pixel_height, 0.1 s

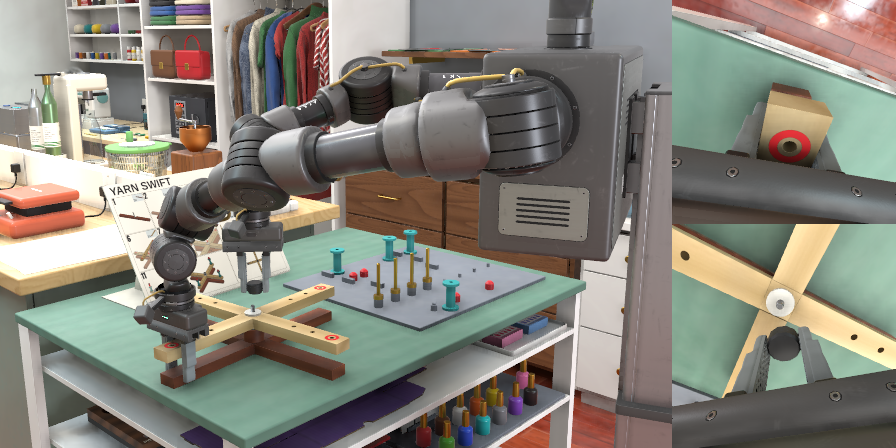R -162 482 1470, 0 100 0, -100 0 1, 31. L -279 582 1302, 0 100 0, -77 0 64, 36. Base. Camera 600, 0 24 97, 100 1 0

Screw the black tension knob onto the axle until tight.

R251287115500500500470 L179370018500500500490
